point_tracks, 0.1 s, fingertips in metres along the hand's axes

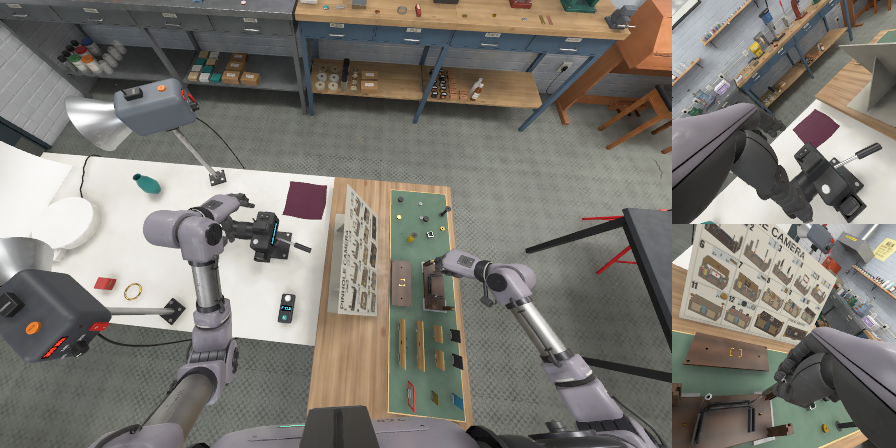R 370 162 786, -3 34 94, -81 -56 18, 1, tips 15 39 124, 21 55 125, 5 53 125, -11 41 62, -27 38 55. L -286 -9 669, 0 36 93, -29 89 -34, 96, tips 15 12 123, 26 -105 124, 5 -106 125, -16 -106 122, -40 -102 103. Base. Head -3 69. Camera 939, 0 -36 -93
0: (459.2, 263.2, 0.673)
1: (443.1, 270.9, 0.784)
2: (437.9, 267.4, 0.787)
3 thumb: (0.015, 0.039, 0.124)
4 index: (0.021, 0.055, 0.125)
5 middle: (0.005, 0.053, 0.125)
6 ring: (-0.011, 0.041, 0.062)
7 little: (-0.027, 0.038, 0.055)
10: (220.2, 202.1, 0.557)
11: (230.5, 237.8, 0.649)
12: (247.7, 203.3, 0.689)
13 thumb: (0.015, 0.012, 0.123)
14 index: (0.026, -0.105, 0.124)
15 middle: (0.005, -0.106, 0.125)
16 ring: (-0.016, -0.106, 0.122)
17 little: (-0.040, -0.102, 0.103)
base: (0.000, 0.000, 0.000)
head: (-0.050, 1.200)

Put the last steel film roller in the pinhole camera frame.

0: (459.6, 263.3, 0.674)
1: (443.4, 271.0, 0.785)
2: (438.3, 267.6, 0.789)
3 thumb: (0.015, 0.040, 0.124)
4 index: (0.021, 0.054, 0.125)
7 little: (-0.027, 0.038, 0.056)
10: (220.2, 202.1, 0.557)
11: (230.6, 237.8, 0.649)
12: (247.7, 203.3, 0.689)
